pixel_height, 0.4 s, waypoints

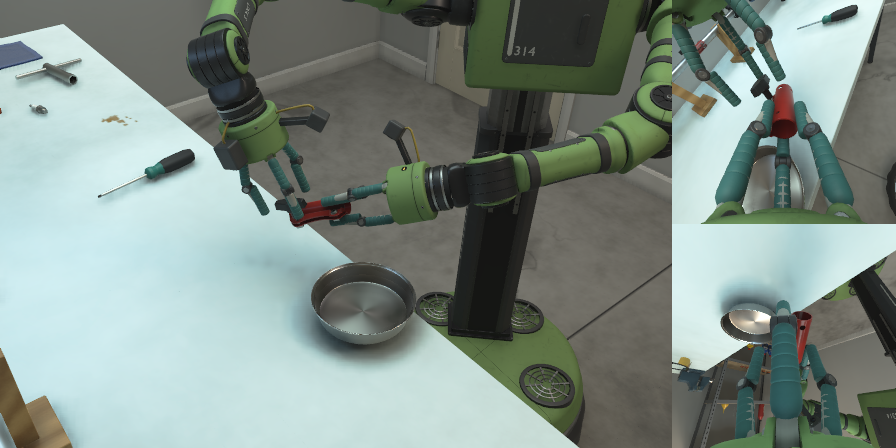R -70 573 810, 35 93 -7, -38 21 90, 66. L -1 590 820, -92 34 20, 21 0 98, 27. Camera 712, 0 60 80, 100 0 0

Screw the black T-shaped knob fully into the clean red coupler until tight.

R287201139492477501460 L335206122500500500473
